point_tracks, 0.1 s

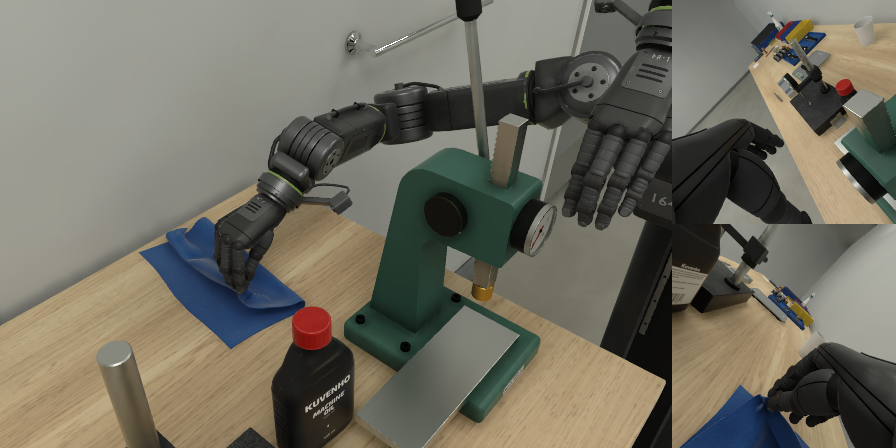R -126 77 816, -21 90 38, -66 16 -74, 0, tips 15 37 105, 20 44 106, 7 41 107, -11 38 102, -24 40 92. L 232 -35 541, 1 80 60, 66 -45 60, 81, tips 13 10 103, 18 -89 104, 3 -90 105, -11 -90 102, -24 -88 86. Camera 1513, 0 -80 -60
0: (254.6, 198.4, 0.770)
1: (245.6, 279.4, 0.824)
2: (234.0, 282.9, 0.809)
3: (0.015, 0.037, 0.105)
4: (0.020, 0.044, 0.106)
5: (0.007, 0.041, 0.107)
6: (-0.011, 0.038, 0.102)
7: (-0.024, 0.040, 0.092)
10: (638.5, 50.7, 0.469)
11: (620.8, 160.5, 0.571)
12: (574.7, 208.0, 0.511)
13: (0.013, 0.010, 0.103)
14: (0.018, -0.089, 0.104)
15: (0.003, -0.090, 0.105)
16: (-0.011, -0.090, 0.102)
17: (-0.024, -0.088, 0.086)

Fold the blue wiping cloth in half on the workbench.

0: (254.5, 209.0, 0.773)
1: (244.8, 288.8, 0.827)
2: (233.1, 292.3, 0.812)
3: (0.016, 0.063, 0.094)
4: (0.017, 0.030, 0.100)
5: (0.004, 0.033, 0.102)
7: (-0.023, 0.040, 0.092)
10: (638.7, 50.7, 0.469)
11: (620.9, 160.6, 0.571)
12: (574.8, 208.1, 0.511)
